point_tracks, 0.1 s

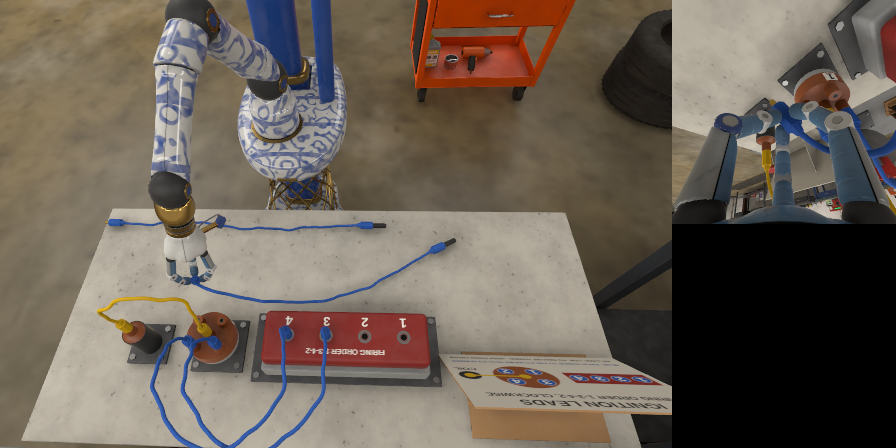R -327 120 912, -6 74 67, 29 66 -70, 14, tips 0 -12 143, 17 6 146, -15 6 146. Base. Camera 1014, -3 -52 -85
0: (183.1, 238.0, 0.832)
1: (193.3, 269.6, 0.924)
2: (193.8, 280.6, 0.900)
3: (0.000, -0.012, 0.143)
4: (0.017, 0.006, 0.146)
5: (-0.015, 0.006, 0.146)
base: (0.000, 0.000, 0.000)

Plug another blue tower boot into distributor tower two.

0: (178.9, 244.2, 0.820)
1: (191.3, 281.3, 0.901)
2: (190.1, 287.7, 0.885)
3: (0.000, -0.012, 0.144)
4: (-0.003, 0.005, 0.137)
5: (0.003, 0.002, 0.137)
